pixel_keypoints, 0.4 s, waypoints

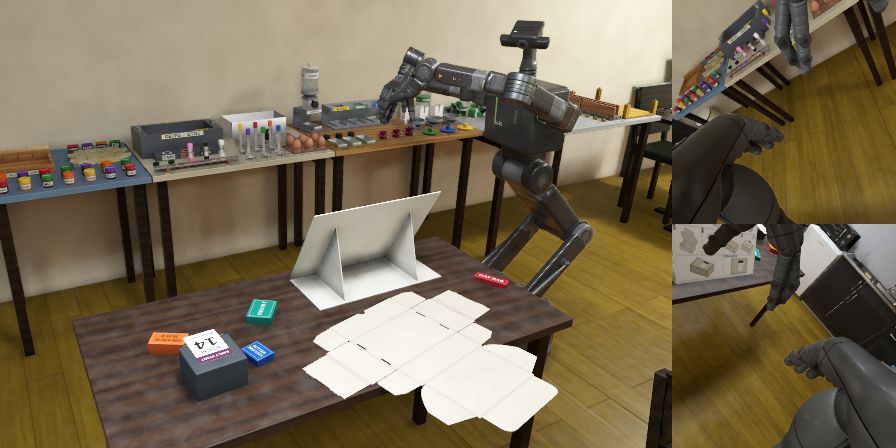R 230 -436 2349, -9 94 32, -63 19 -75, 96, tips 15 -12 123, 21 106 124, 4 106 125, -13 107 122, -28 104 102. L 227 -362 2175, -5 93 35, 74 27 -62, 96, tips 15 12 123, 21 -106 124, 4 -106 125, -13 -107 122, -28 -104 102. Base. Camera 885, 3 -92 -40

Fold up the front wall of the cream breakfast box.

R562282500567329500550331500t500500500i500500500r500500500l500500500 L565297500576352500550343500 B579452565
